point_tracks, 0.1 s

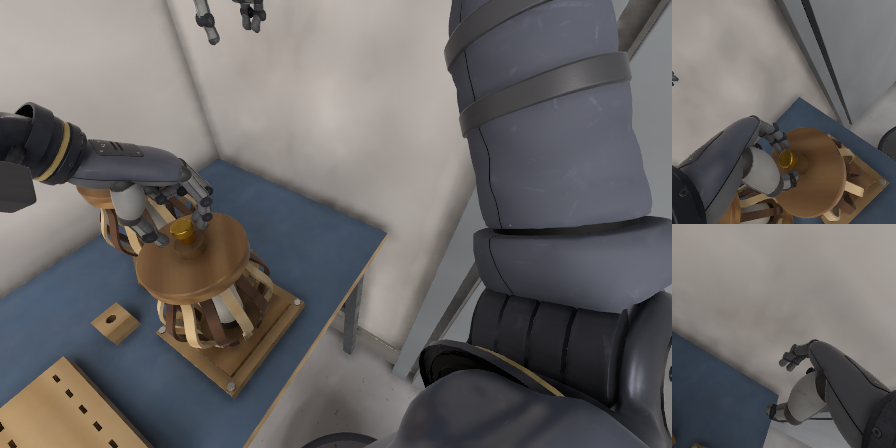R -149 -285 423, 0 68 74, 54 -62 57, 58, tips 15 10 125, 24 83 126, 6 84 126, -10 40 66, -22 39 59. L -204 4 384, -1 68 73, -72 51 -48, 35, tips 15 -21 124, 23 -71 125, 6 -72 125, -10 -40 66, -22 -39 60. Base. Camera 570, 0 -68 -73
0: (203.8, -98.6, 0.335)
1: (210.2, 31.8, 0.401)
2: (250.6, 18.8, 0.445)
3: (0.015, 0.010, 0.125)
4: (0.024, 0.083, 0.126)
5: (0.006, 0.084, 0.126)
6: (-0.010, 0.040, 0.066)
7: (-0.022, 0.039, 0.059)
10: (134.1, 146.1, 0.297)
11: (158.2, 237.3, 0.371)
12: (199.2, 215.8, 0.398)
13: (0.015, -0.021, 0.124)
14: (0.023, -0.071, 0.125)
15: (0.006, -0.072, 0.125)
16: (-0.010, -0.040, 0.066)
17: (-0.022, -0.039, 0.060)
base: (0.000, 0.000, 0.000)

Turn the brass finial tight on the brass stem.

0: (204.5, -98.4, 0.335)
1: (210.6, 31.8, 0.401)
2: (251.1, 18.9, 0.446)
3: (0.015, 0.009, 0.125)
4: (0.024, 0.084, 0.126)
7: (-0.021, 0.039, 0.059)
10: (133.6, 145.4, 0.296)
11: (163.3, 240.3, 0.367)
12: (194.3, 211.9, 0.402)
16: (-0.010, -0.041, 0.066)
17: (-0.021, -0.039, 0.059)
